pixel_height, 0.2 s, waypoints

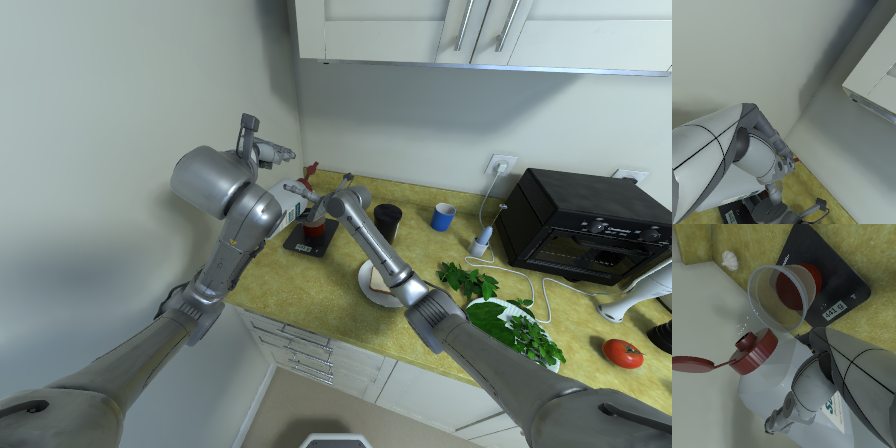R -150 419 595, -94 -20 28, -14 97 21, 98, tips 10 -3 134, 27 112 133, 8 110 136, -10 110 132. L -111 217 483, 63 39 67, 71 8 -70, 0, tips 17 -40 133, 20 -53 135, 7 -47 73, -11 -45 66. Base. Head 0 41. Camera 654, 0 66 75, 100 0 0

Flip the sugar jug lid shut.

R288196240492500506485t494533501i497479504m501485500r500494501 L286153437500500500501t501497499i500497500m500500501r500500500 B500500500
